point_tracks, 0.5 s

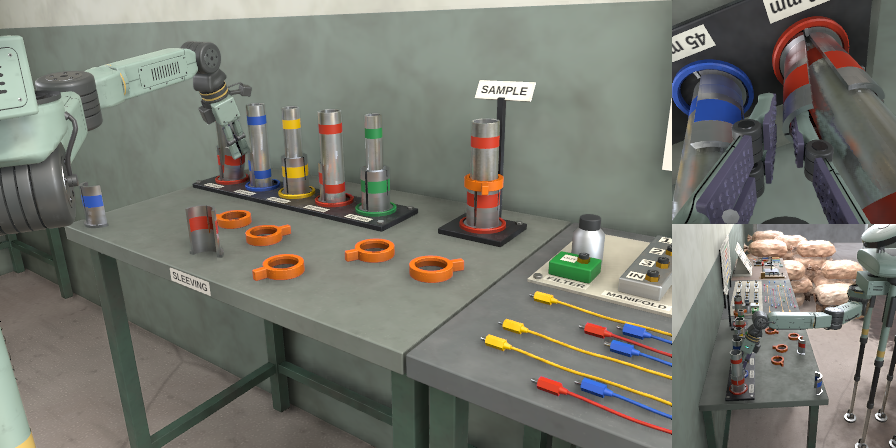R -242 -188 1494, 23 72 65, -55 -46 70, 12. Base. Camera 412, -5 -94 -34
0: (219.1, 105.2, 1.415)
1: (239.3, 149.0, 1.482)
2: (233.6, 144.2, 1.505)
base: (0.000, 0.000, 0.000)

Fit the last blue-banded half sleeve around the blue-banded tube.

0: (208.7, 93.2, 1.390)
1: (229.4, 139.0, 1.455)
2: (224.5, 134.2, 1.478)
